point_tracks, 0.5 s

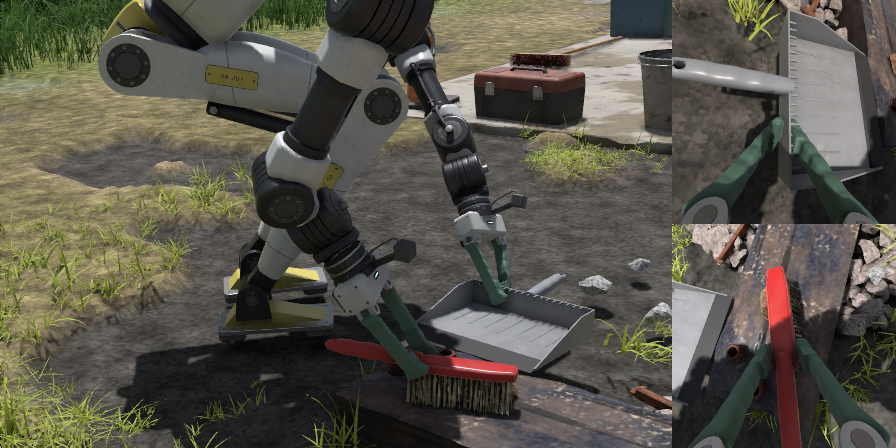R 118 193 1227, 58 80 19, -29 41 -87, 35. L 306 134 1570, 23 92 -33, -74 -6 -67, 2. Camera 724, -6 -95 -32
0: (369.6, 292.1, 1.204)
1: (420.8, 346.8, 1.251)
2: (413.1, 367.7, 1.203)
10: (482.2, 236.0, 1.610)
11: (496.9, 295.8, 1.562)
12: (504.3, 295.9, 1.577)

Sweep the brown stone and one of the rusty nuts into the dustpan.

0: (383.1, 270.4, 1.279)
1: (430.5, 323.9, 1.322)
2: (424.9, 339.6, 1.282)
10: (479.5, 236.2, 1.604)
11: (494.0, 296.0, 1.556)
12: (500.7, 296.3, 1.569)
